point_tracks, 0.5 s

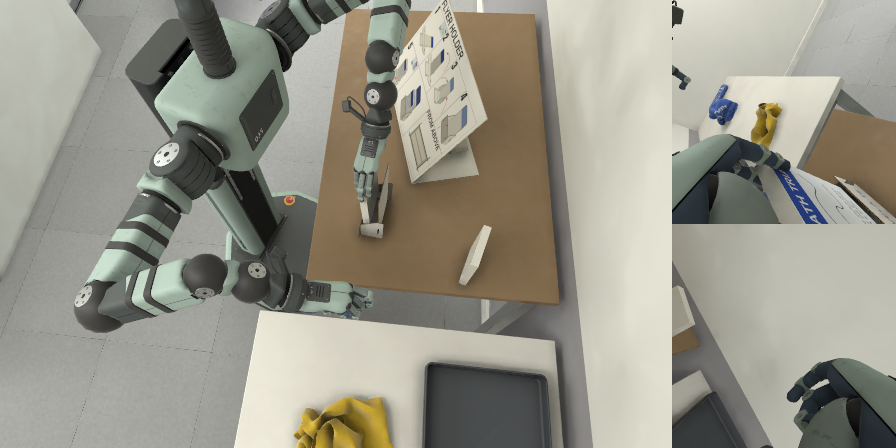R 32 156 807, 48 53 70, 88 -22 -43, 28, tips 13 12 91, 13 68 91, 5 37 62, -8 34 55. L 72 -111 1046, 14 45 88, 36 -85 38, 81, tips 13 12 102, 18 -78 107, 3 -100 103, -11 -85 102. Base. Camera 1110, -7 -41 -91
0: (319.3, 278.9, 0.723)
1: (340.8, 310.0, 0.817)
2: (364.1, 306.3, 0.797)
3: (0.013, 0.012, 0.091)
4: (0.013, 0.068, 0.091)
5: (0.005, 0.037, 0.062)
6: (-0.008, 0.034, 0.055)
10: (360.9, 145.1, 0.940)
11: (372.5, 159.1, 1.065)
12: (358.4, 193.6, 1.027)
13: (0.013, 0.012, 0.102)
14: (0.018, -0.078, 0.107)
15: (0.003, -0.100, 0.103)
16: (-0.011, -0.085, 0.102)
base: (0.000, 0.000, 0.000)

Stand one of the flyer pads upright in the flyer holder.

0: (319.3, 278.7, 0.723)
1: (340.7, 309.9, 0.817)
2: (364.1, 306.2, 0.797)
6: (-0.008, 0.034, 0.056)
10: (366.8, 156.4, 0.977)
11: (377.2, 170.0, 1.100)
12: (364.7, 201.3, 1.064)
13: (0.011, 0.002, 0.104)
14: (0.017, -0.078, 0.107)
15: (0.005, -0.078, 0.106)
16: (-0.010, -0.085, 0.102)
